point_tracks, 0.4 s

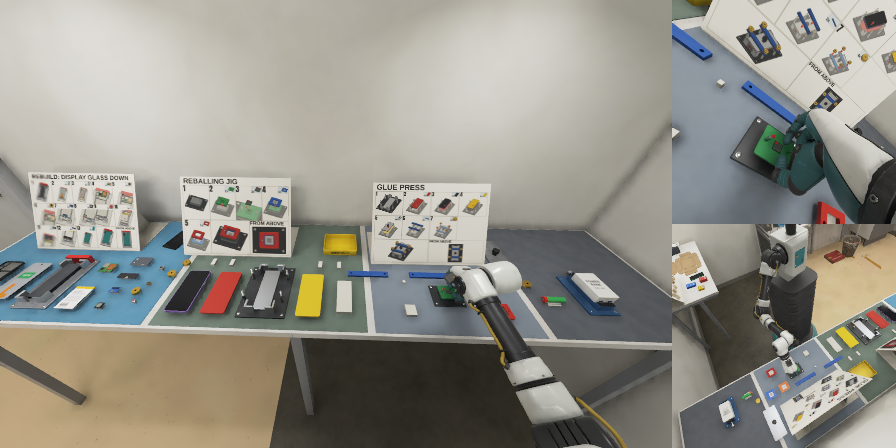R 376 222 768, 0 80 60, 3 -60 80, 8, tips 18 30 106, 19 62 107, 6 44 64, -10 42 58, -22 42 52. Base. Camera 657, 0 -80 -60
0: (463.4, 266.0, 0.696)
1: (452.9, 295.5, 0.756)
2: (449.8, 288.2, 0.779)
3: (0.018, 0.030, 0.106)
4: (0.019, 0.062, 0.107)
5: (0.006, 0.044, 0.064)
6: (-0.010, 0.042, 0.058)
7: (-0.022, 0.042, 0.052)
base: (0.000, 0.000, 0.000)

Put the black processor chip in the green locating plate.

0: (465.7, 268.5, 0.690)
1: (455.1, 298.1, 0.750)
2: (451.8, 290.6, 0.772)
4: (0.019, 0.062, 0.108)
6: (-0.010, 0.041, 0.058)
base: (0.000, 0.000, 0.001)
